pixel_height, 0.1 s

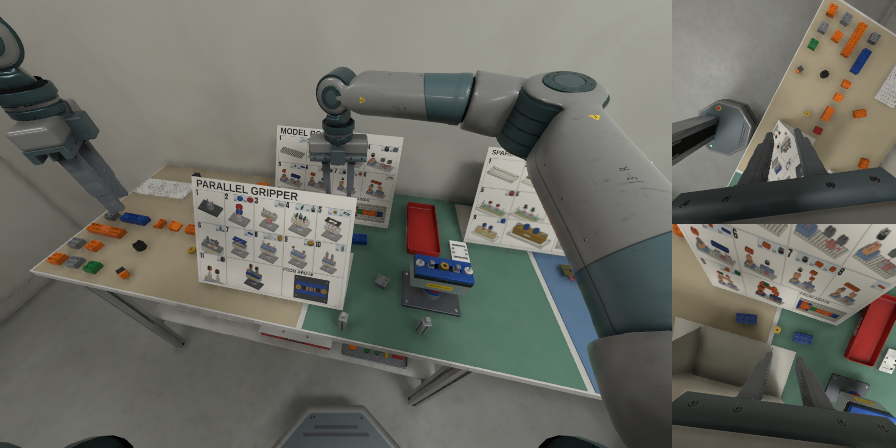R 8 412 499, 1 100 -1, 100 -1 -5, 43. L -437 307 365, 0 100 0, -42 0 91, 37. Base. Head 0 46. Camera 613, 0 72 69, 100 0 0

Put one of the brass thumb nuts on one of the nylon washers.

R333208137502522501500 L115197306 B500500500
